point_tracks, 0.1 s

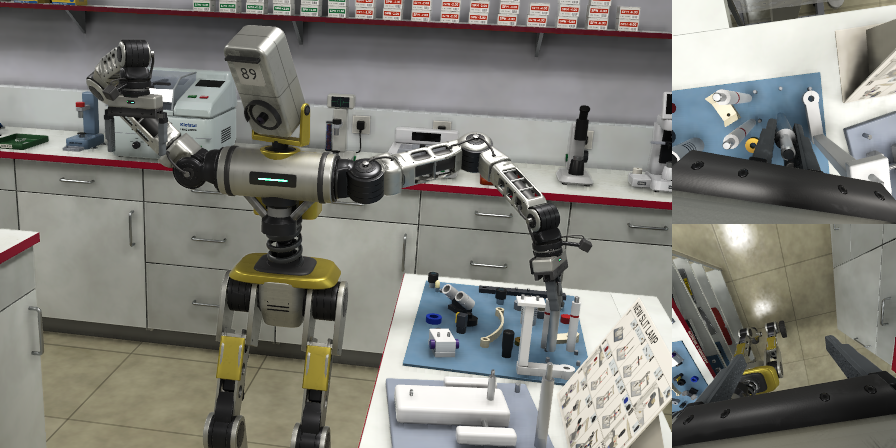R -448 -171 1828, -4 96 28, -98 -8 15, 110. L 519 188 1912, 18 97 14, -53 22 -82, 22. Base. Camera 846, 4 -96 -28
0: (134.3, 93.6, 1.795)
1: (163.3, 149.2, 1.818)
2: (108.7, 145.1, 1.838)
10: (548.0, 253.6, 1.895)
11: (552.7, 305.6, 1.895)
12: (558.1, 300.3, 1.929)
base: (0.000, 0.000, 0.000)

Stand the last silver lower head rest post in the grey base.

0: (134.2, 93.7, 1.795)
1: (163.3, 149.2, 1.818)
2: (108.6, 145.2, 1.838)
10: (553.0, 248.1, 1.858)
11: (559.3, 299.8, 1.866)
12: (561.9, 297.2, 1.883)
